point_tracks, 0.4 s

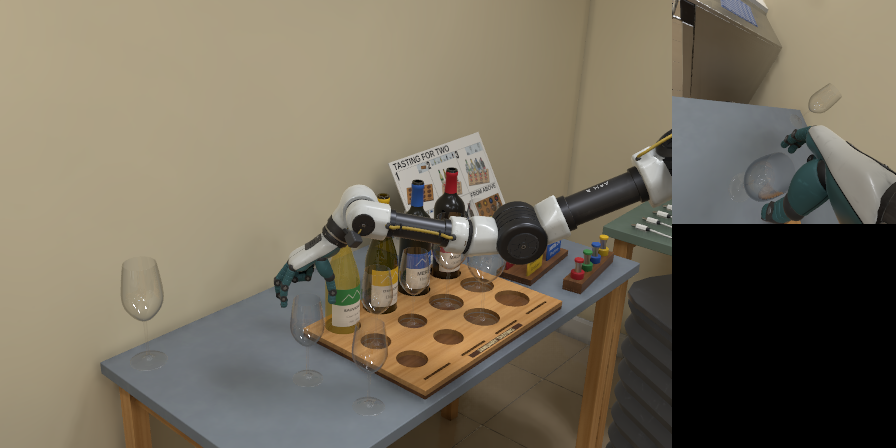R -58 152 1683, 0 92 39, -100 2 -5, 82, tips 15 -2 124, 24 95 126, 7 95 125, -10 40 66, -21 39 60. Base. Camera 989, 0 -92 -39
0: (306.1, 244.0, 1.636)
1: (331.6, 297.0, 1.685)
2: (281.7, 298.2, 1.680)
3: (0.015, -0.002, 0.124)
4: (0.024, 0.095, 0.126)
5: (0.007, 0.095, 0.125)
6: (-0.010, 0.040, 0.066)
7: (-0.021, 0.039, 0.060)
base: (0.000, 0.000, 0.000)

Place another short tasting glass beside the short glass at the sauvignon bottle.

0: (306.2, 250.1, 1.641)
1: (331.5, 302.9, 1.690)
2: (281.8, 303.9, 1.685)
5: (0.007, 0.094, 0.125)
6: (-0.010, 0.040, 0.065)
